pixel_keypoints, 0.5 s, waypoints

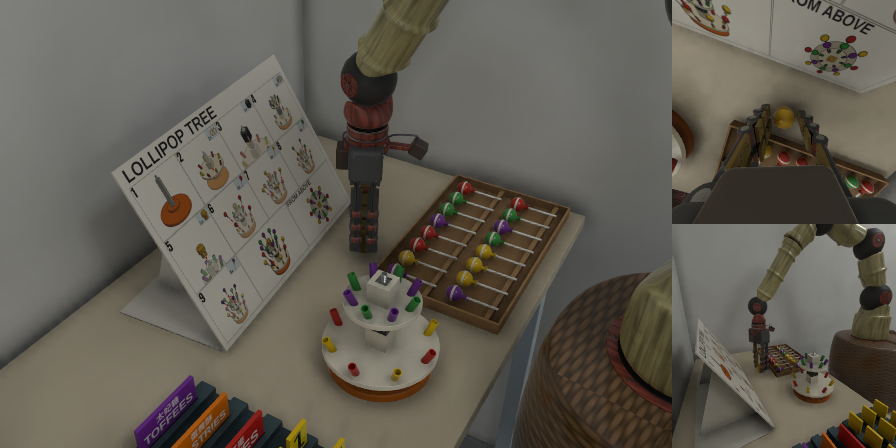R 47 11 1254, 0 81 59, 8 -59 80, 43. Base. Camera 788, 0 -81 -59

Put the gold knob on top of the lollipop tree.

R529418500526522505528496495 B500500500
